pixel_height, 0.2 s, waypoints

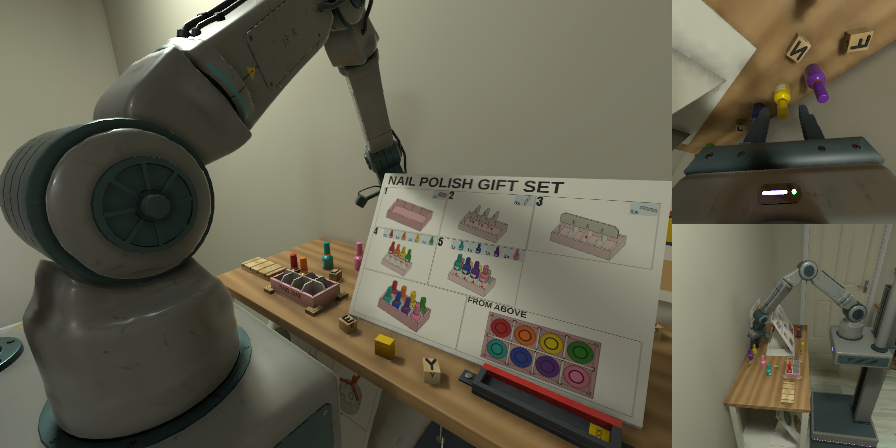R 181 252 729, 34 94 5, -16 0 99, 42. Base. Camera 341, -2 27 96, 100 6 0

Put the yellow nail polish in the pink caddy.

R417242077500501500500 B500500501
